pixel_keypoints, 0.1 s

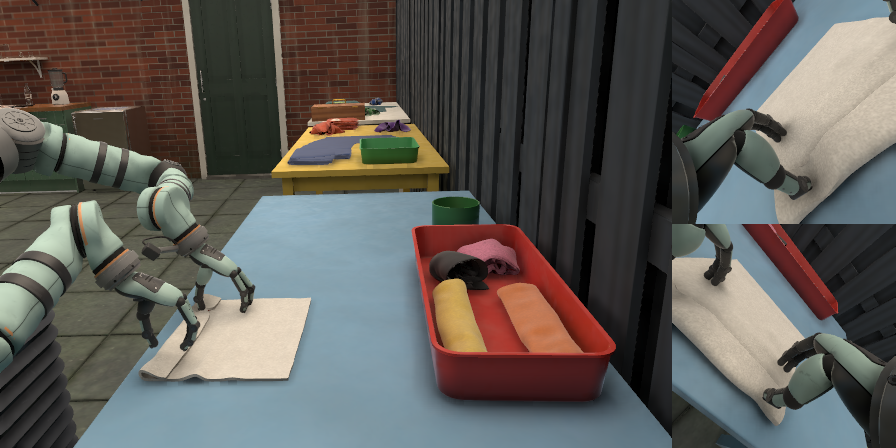R -246 172 795, 4 96 28, 100 -3 -6, 36, tips 13 15 104, 18 64 105, 4 63 105. L -203 147 967, 0 96 29, -100 -2 5, 62, tips 13 -1 103, 17 -76 104, 4 -75 104. Base. Camera 425, -4 -96 -29

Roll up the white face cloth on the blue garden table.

R323559500315672500354671500t500500500i500500500m500500500 L382528500361620501412622500t500504500i501493500m500494501 B500500500
